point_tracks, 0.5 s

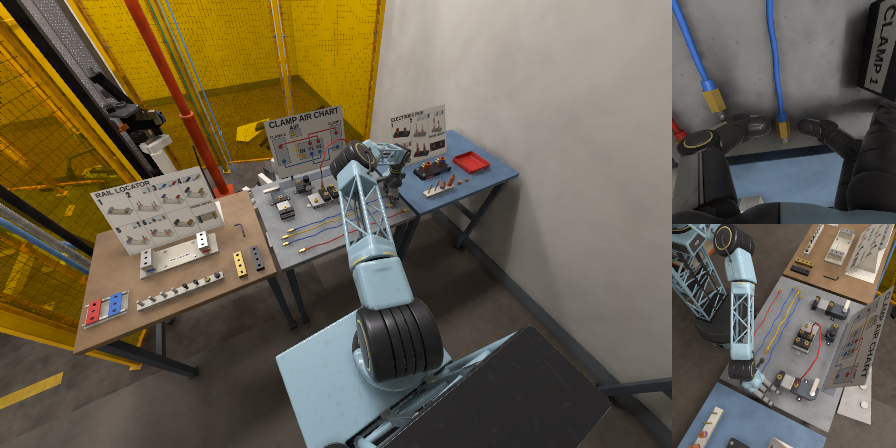R 297 -159 1334, -1 61 79, -26 -76 59, 32, tips 0 -29 158, 30 122 160, 0 27 160, -30 125 157. Camera 930, 0 -64 -77
0: (391.9, 178.6, 1.239)
1: (389.5, 198.1, 1.319)
2: (385.8, 191.6, 1.350)
3: (0.000, -0.029, 0.158)
4: (0.030, 0.122, 0.160)
5: (0.000, 0.027, 0.160)
6: (-0.030, 0.125, 0.157)

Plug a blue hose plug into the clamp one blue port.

0: (391.9, 178.7, 1.240)
1: (389.1, 197.5, 1.322)
2: (386.2, 192.4, 1.347)
3: (0.000, -0.024, 0.158)
4: (0.030, 0.125, 0.157)
5: (0.000, 0.020, 0.160)
6: (-0.030, 0.124, 0.158)
